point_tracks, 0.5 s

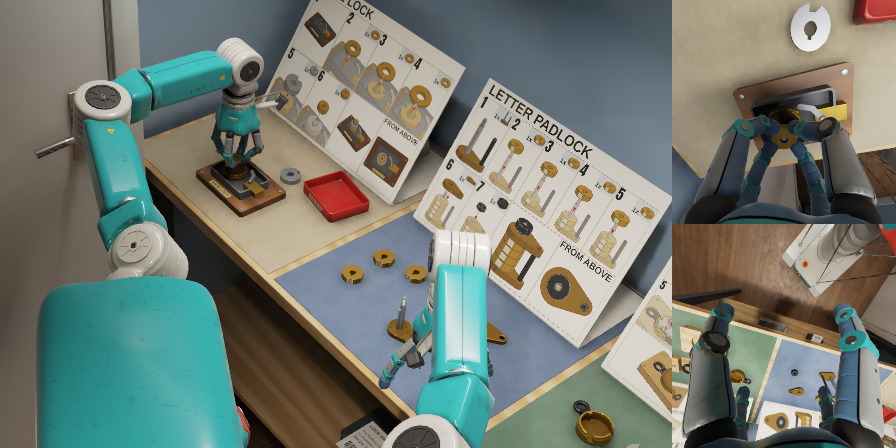R 136 205 1516, -7 76 65, -21 -64 74, 126, tips 0 -73 123, 72 0 123, 0 72 123, -72 0 123. L -190 -129 2148, -8 75 65, 94 27 -20, 20, tips 0 15 121, 15 0 121, 0 -18 122, -19 0 122. Base. Camera 2215, 7 -76 -65
0: (448.0, 311.6, 1.439)
1: (451.1, 416.1, 1.462)
2: (421.4, 335.7, 1.570)
3: (0.000, -0.073, 0.123)
4: (0.072, 0.000, 0.123)
5: (0.000, 0.072, 0.123)
6: (-0.072, 0.000, 0.123)
10: (237.2, 104.0, 2.070)
11: (245.5, 158.2, 2.144)
12: (226.4, 152.9, 2.152)
13: (0.000, 0.015, 0.121)
14: (0.015, 0.000, 0.121)
15: (0.000, -0.018, 0.122)
16: (-0.019, 0.000, 0.122)
base: (0.000, 0.000, 0.000)

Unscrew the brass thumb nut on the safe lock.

0: (447.8, 312.1, 1.438)
1: (450.9, 416.6, 1.462)
2: (421.3, 336.1, 1.570)
10: (236.0, 103.5, 2.069)
11: (239.0, 152.7, 2.154)
12: (229.9, 158.1, 2.139)
13: (0.000, -0.015, 0.097)
14: (-0.024, -0.001, 0.083)
15: (-0.001, 0.025, 0.079)
16: (0.025, -0.001, 0.079)
